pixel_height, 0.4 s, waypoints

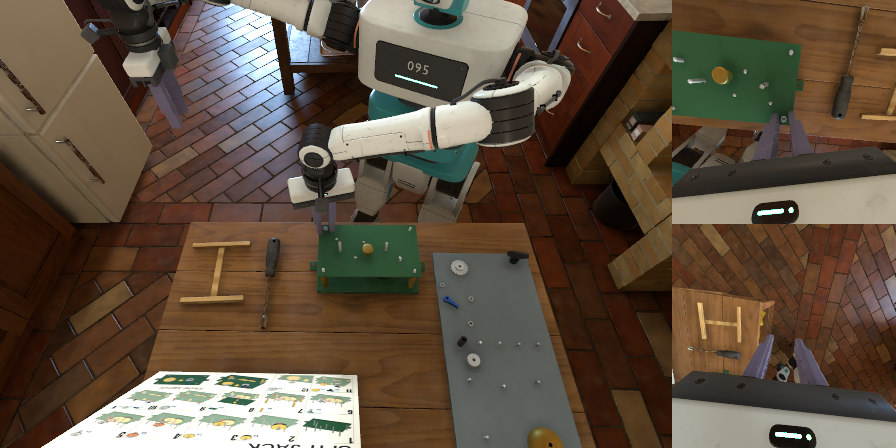R -373 532 664, 0 100 0, 2 0 100, 40. L -48 714 475, 0 100 0, -98 0 -22, 18. Base. Camera 812, -3 83 56, 100 3 0

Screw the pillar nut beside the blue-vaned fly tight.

R178114280 L325225099500435500482
